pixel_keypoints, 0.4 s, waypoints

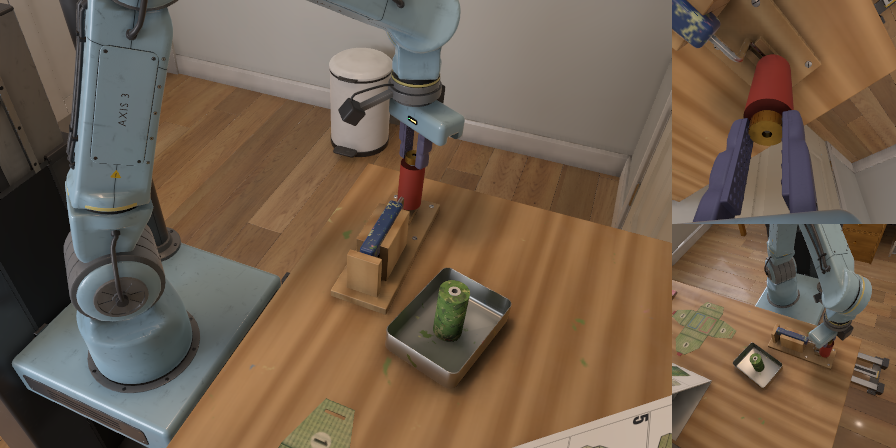R 104 -105 830, 1 75 67, -58 -54 61, 22. Camera 1419, -1 -74 -67

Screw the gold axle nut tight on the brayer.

R585272502576393509578382496
